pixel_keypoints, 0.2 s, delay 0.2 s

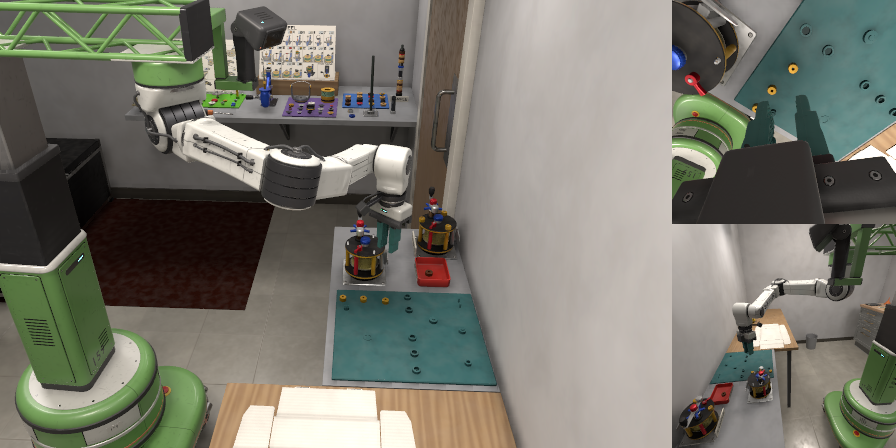R 130 51 1318, -1 86 51, 73 36 -59, 24. Base. Camera 897, 1 -86 -51

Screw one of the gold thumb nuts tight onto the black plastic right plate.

R555520526546572526556585523 B500500500
